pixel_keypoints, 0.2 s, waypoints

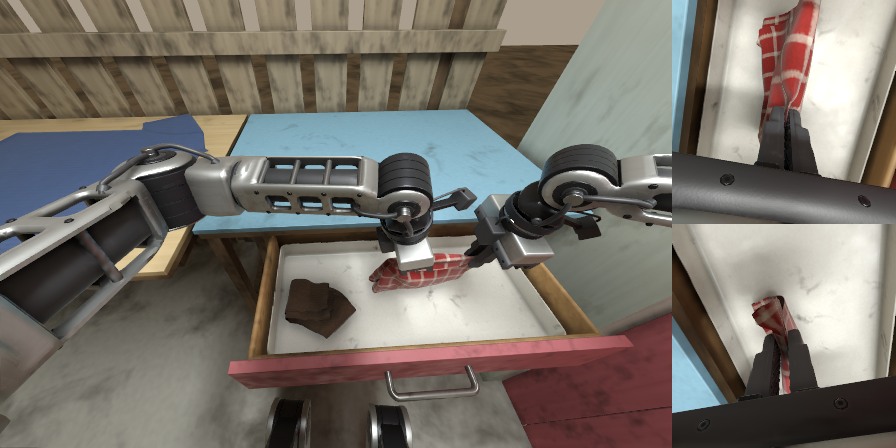R 263 64 441, -8 56 82, 5 83 -56, 10. L 139 66 434, 30 52 80, 6 83 -56, 3. Base. Head 3 46. Camera 504, 0 -70 -72

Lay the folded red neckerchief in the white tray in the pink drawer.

R682534508634569503639588510 L570541510575593504571571511
